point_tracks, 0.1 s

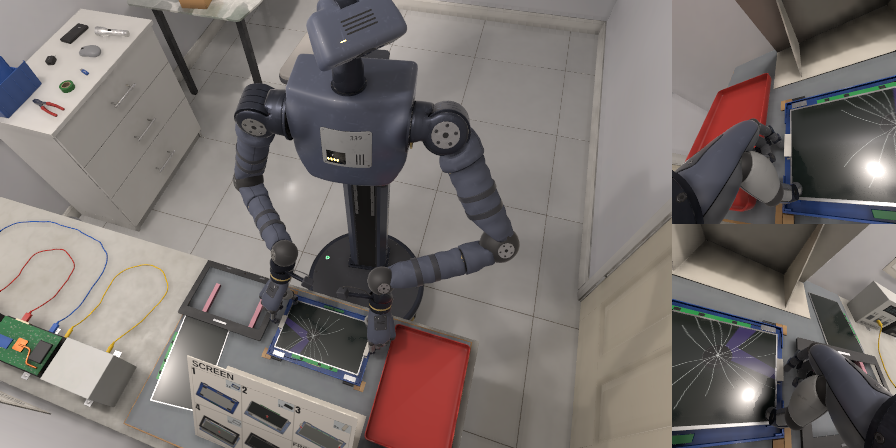R -150 261 1317, 25 52 82, -66 71 -24, 39, tips 15 10 125, 14 84 125, 6 43 75, -10 40 66, -19 34 61. L 98 325 1255, -7 43 90, -8 -90 43, 38, tips 15 -11 124, 15 -84 125, 6 -44 75, -10 -40 67, -20 -34 60. Base. Camera 1283, -8 -52 -85
0: (270.4, 294.6, 1.218)
1: (291.9, 302.4, 1.324)
2: (278.4, 317.2, 1.309)
3: (0.015, 0.010, 0.125)
4: (0.014, 0.084, 0.125)
5: (0.006, 0.043, 0.075)
6: (-0.010, 0.040, 0.066)
7: (-0.019, 0.034, 0.061)
10: (375.5, 327.2, 1.147)
11: (367.9, 326.2, 1.267)
12: (370.3, 346.6, 1.242)
13: (0.015, -0.011, 0.124)
14: (0.015, -0.084, 0.125)
15: (0.006, -0.044, 0.075)
16: (-0.010, -0.040, 0.067)
17: (-0.020, -0.034, 0.060)
base: (0.000, 0.000, 0.000)

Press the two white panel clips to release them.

0: (268.2, 292.6, 1.209)
1: (289.2, 300.8, 1.315)
2: (276.4, 315.9, 1.299)
4: (0.015, 0.083, 0.125)
5: (0.006, 0.044, 0.074)
10: (376.5, 325.9, 1.136)
11: (370.0, 325.9, 1.256)
12: (371.2, 346.2, 1.230)
14: (0.016, -0.084, 0.125)
17: (-0.019, -0.034, 0.060)
